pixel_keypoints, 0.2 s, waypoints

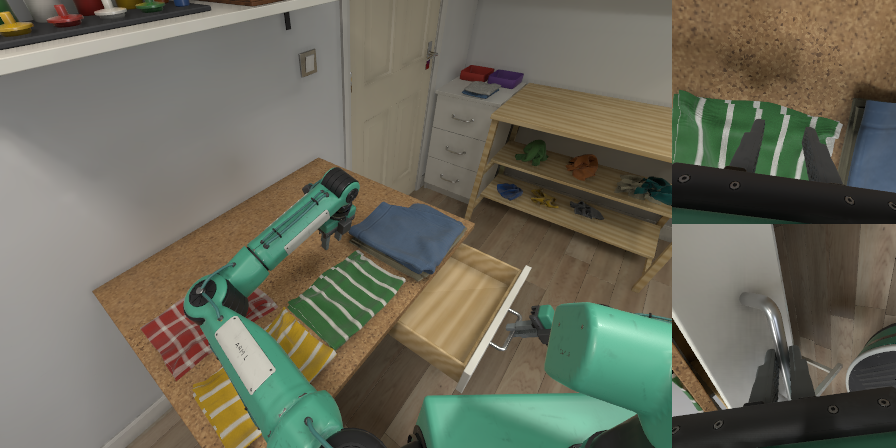R 502 301 929, -61 32 73, 56 82 11, 12. L -12 47 929, -10 65 75, 70 -49 52, 41. Base. Camera 1555, -4 -75 -66

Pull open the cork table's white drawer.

R741667471689667474693676473 L499480499502515499487531499 B500500500
